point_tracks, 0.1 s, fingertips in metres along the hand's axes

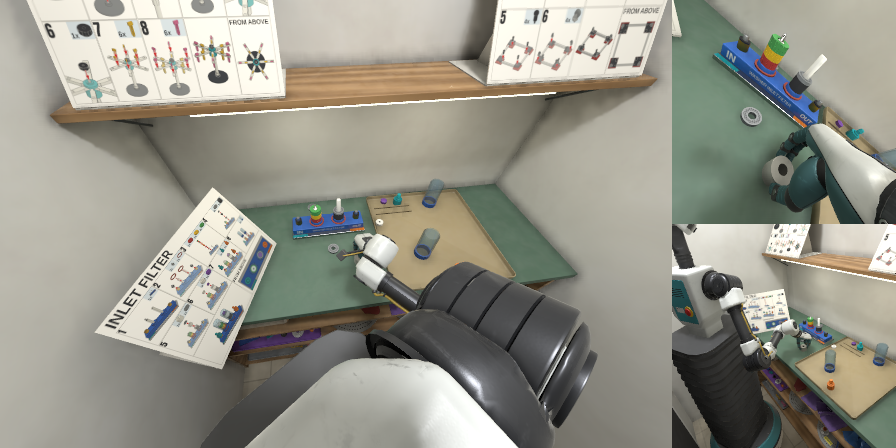R 87 117 805, 0 64 77, -17 -76 63, 33, tips 15 21 124, 24 69 126, 7 70 125, -10 42 56, -22 41 51. Base. Head -38 50. Camera 720, 0 -64 -77
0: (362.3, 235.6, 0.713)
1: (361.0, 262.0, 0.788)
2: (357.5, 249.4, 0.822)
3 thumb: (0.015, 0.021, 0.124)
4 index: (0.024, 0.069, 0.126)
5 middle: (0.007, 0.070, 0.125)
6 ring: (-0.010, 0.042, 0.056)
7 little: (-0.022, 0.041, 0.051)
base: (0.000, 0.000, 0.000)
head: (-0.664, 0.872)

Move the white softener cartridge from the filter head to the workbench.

0: (362.2, 235.6, 0.713)
1: (361.1, 262.4, 0.787)
2: (357.4, 249.2, 0.822)
3 thumb: (0.015, 0.019, 0.124)
4 index: (0.024, 0.071, 0.126)
5 middle: (0.007, 0.072, 0.125)
7 little: (-0.021, 0.041, 0.051)
